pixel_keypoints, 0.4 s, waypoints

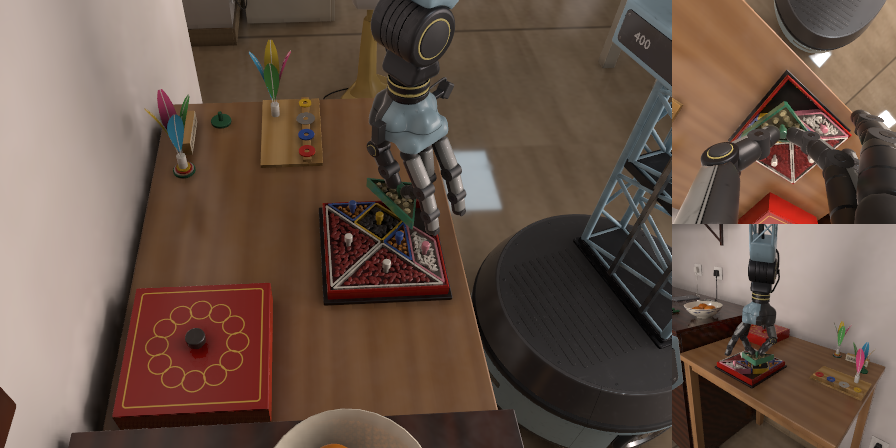R 107 -66 993, 3 68 73, 67 53 -52, 6, tips 0 -17 175, 30 96 176, 0 12 178, -30 95 176. Base. Camera 818, 0 -65 -76

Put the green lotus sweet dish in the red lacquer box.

R587360522576441518587449523t500512495i500500500m500480491r500500500 B500500500
